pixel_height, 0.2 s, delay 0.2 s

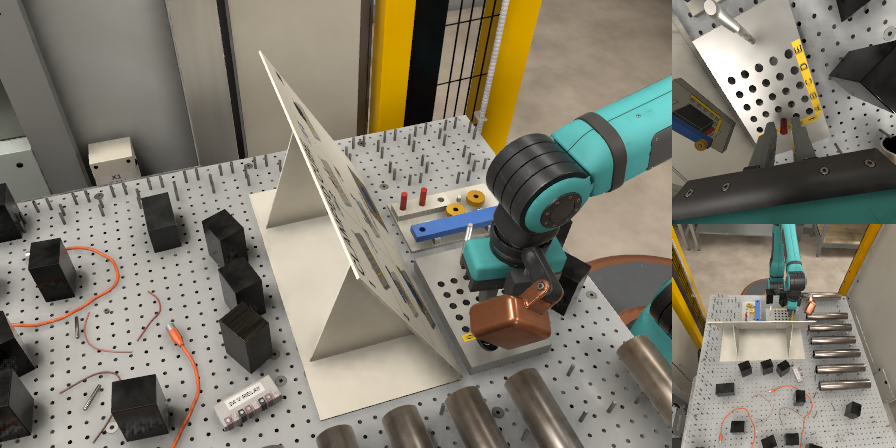R 214 675 491, 0 100 0, 99 0 14, 22. Base. Camera 726, 0 72 69, 100 0 0

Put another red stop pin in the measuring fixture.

R498301065500500500499
